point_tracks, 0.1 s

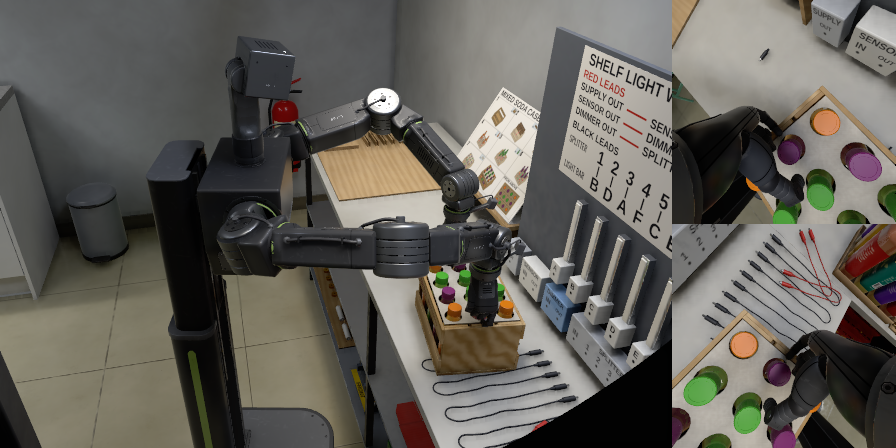R 324 186 1289, -4 38 93, 7 92 -37, 39, tips 12 3 98, 13 75 98, 5 36 62, -8 33 56, -18 33 50. L 311 91 1444, 5 99 -9, 5 -9 -99, 40, tips 13 -3 97, 13 -74 98, 5 -37 62, -8 -34 56, -18 -33 50. Base. Camera 1806, -1 -85 -52
0: (494.7, 291.3, 1.178)
1: (477.0, 292.7, 1.300)
2: (481.3, 318.6, 1.278)
3: (0.012, 0.003, 0.098)
4: (0.013, 0.075, 0.098)
5: (0.005, 0.036, 0.062)
6: (-0.008, 0.033, 0.056)
7: (-0.018, 0.033, 0.050)
10: (455.2, 211.7, 1.454)
11: (461.7, 258.7, 1.414)
12: (455.4, 259.4, 1.474)
13: (0.013, -0.003, 0.097)
14: (0.013, -0.074, 0.098)
15: (0.005, -0.037, 0.062)
16: (-0.008, -0.034, 0.056)
17: (-0.018, -0.033, 0.050)
base: (0.000, 0.000, 0.000)

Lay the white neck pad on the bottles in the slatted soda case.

0: (496.2, 292.7, 1.169)
1: (478.2, 294.4, 1.291)
2: (482.3, 319.1, 1.270)
3: (0.012, 0.003, 0.097)
4: (0.013, 0.068, 0.098)
7: (-0.017, 0.033, 0.050)
10: (454.1, 209.0, 1.460)
11: (460.4, 255.7, 1.421)
12: (454.6, 256.5, 1.477)
13: (0.013, -0.002, 0.098)
14: (0.014, -0.067, 0.098)
15: (0.006, -0.037, 0.063)
17: (-0.018, -0.033, 0.051)
